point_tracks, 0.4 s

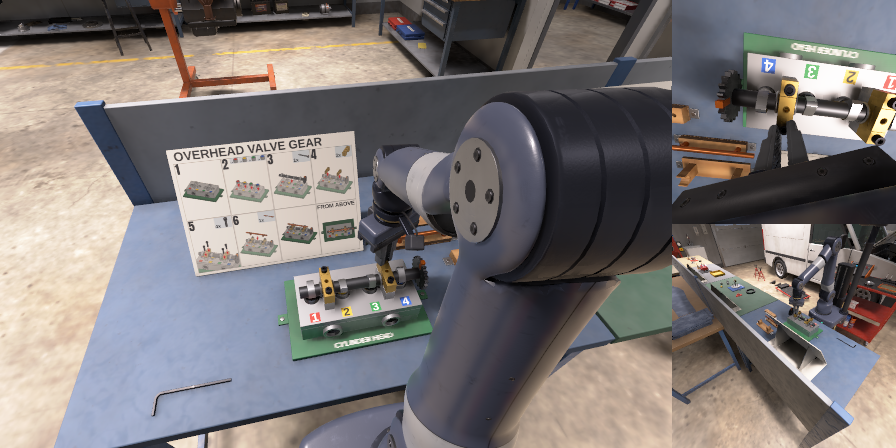R 98 66 670, 0 69 73, -81 42 -40, 11. Base. Head -11 46. Camera 666, 0 -70 -72
0: (390.1, 213.9, 0.583)
1: (388.5, 252.1, 0.676)
2: (377.1, 259.0, 0.664)
base: (0.000, 0.000, 0.000)
head: (-0.200, 0.801)

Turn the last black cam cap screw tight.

0: (390.2, 214.0, 0.583)
1: (391.3, 250.5, 0.679)
2: (374.4, 260.8, 0.661)
